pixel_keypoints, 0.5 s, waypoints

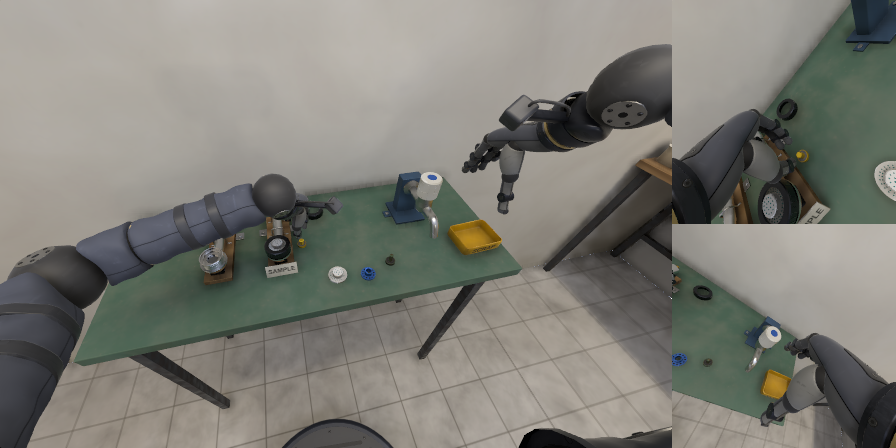R 270 -70 463, 0 70 72, -12 -71 69, 96, tips 15 -12 123, 21 106 124, 4 106 125, -13 107 122, -28 104 102. L -91 13 644, -6 69 72, -8 72 -69, 20, tips 15 -29 124, 24 -64 126, 6 -64 125, -10 -40 66, -21 -39 60. Base. Camera 1388, 0 -70 -72

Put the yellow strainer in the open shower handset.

R681343500 L463469548464526547465514534t500495500i500507500m500504500r500500500l500500500 B500500500
